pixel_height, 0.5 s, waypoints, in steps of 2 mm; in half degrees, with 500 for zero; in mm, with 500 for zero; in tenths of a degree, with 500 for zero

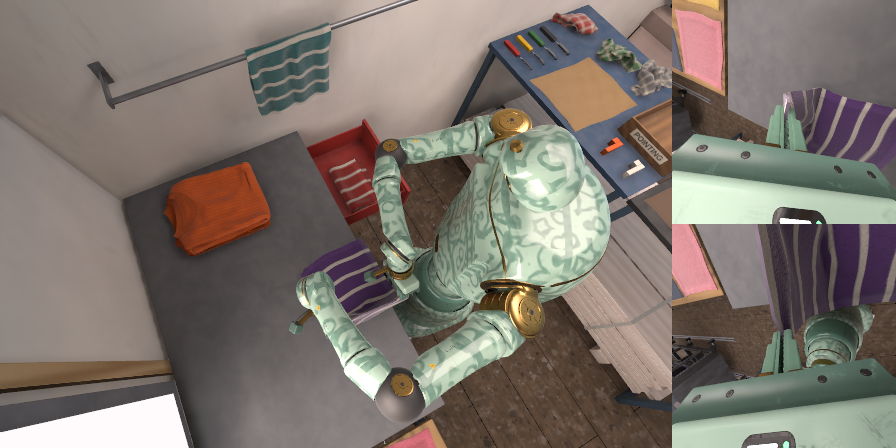R 201 987 171, 18 91 -37, -41 41 81, 3. L -2 988 70, 19 91 -37, -41 42 81, 3. Base. Camera 1996, 1 93 37, 100 -1 0

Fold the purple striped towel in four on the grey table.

R392281486508500503498 L327316485509500504498 B500500500
